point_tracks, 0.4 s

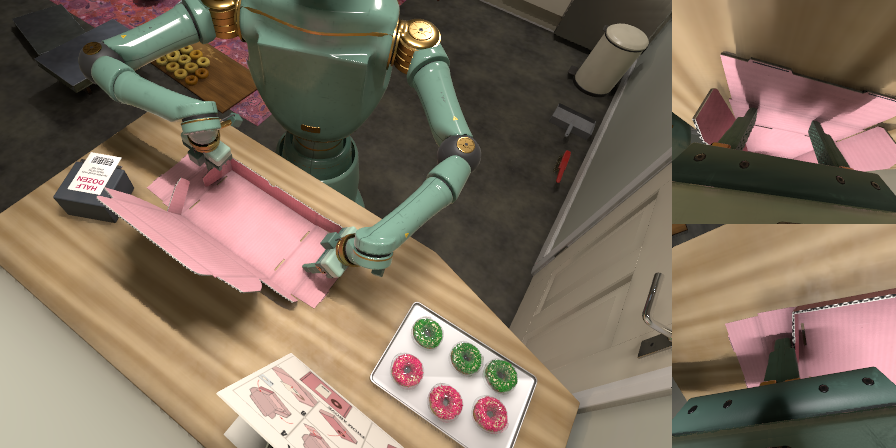R -316 -147 1033, -16 35 92, 81 58 -8, 0. L -42 73 957, -55 13 82, -55 69 -48, 73. Base. Camera 873, 8 -52 -85
0: (204.4, 140.1, 0.922)
1: (207.9, 163.1, 1.034)
2: (214.1, 167.6, 1.032)
10: (346.5, 250.1, 0.858)
11: (305.8, 268.4, 0.935)
12: (328.0, 240.0, 0.979)
base: (0.000, 0.000, 0.000)

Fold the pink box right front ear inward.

0: (218.9, 150.2, 0.911)
1: (220.8, 172.7, 1.022)
2: (227.1, 177.2, 1.021)
10: (345.2, 251.7, 0.866)
11: (305.0, 269.9, 0.943)
12: (327.1, 241.7, 0.987)
